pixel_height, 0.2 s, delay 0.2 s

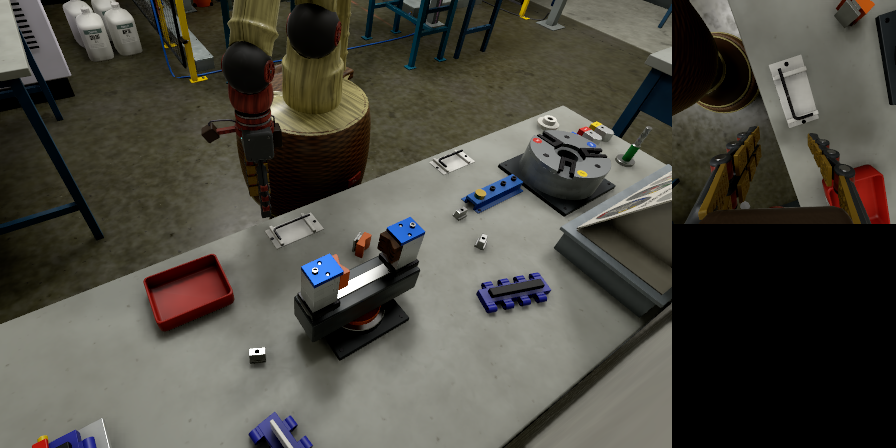R -115 603 625, 3 100 -7, 30 -7 -95, 64. Camera 692, 5 73 68, 100 -7 0

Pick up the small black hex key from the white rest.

R286203062497471499453
